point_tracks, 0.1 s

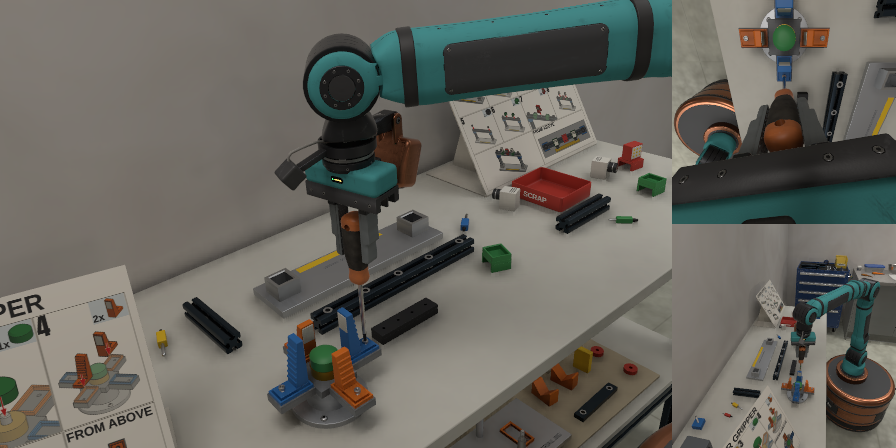R 26 31 796, 9 88 47, -76 -24 60, 31. Camera 620, -9 -88 -47
0: (347.9, 161.3, 0.739)
1: (371.2, 252.4, 0.780)
2: (340.1, 241.8, 0.811)

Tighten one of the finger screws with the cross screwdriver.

0: (346.9, 161.9, 0.741)
1: (359.7, 255.1, 0.779)
2: (349.6, 240.2, 0.815)
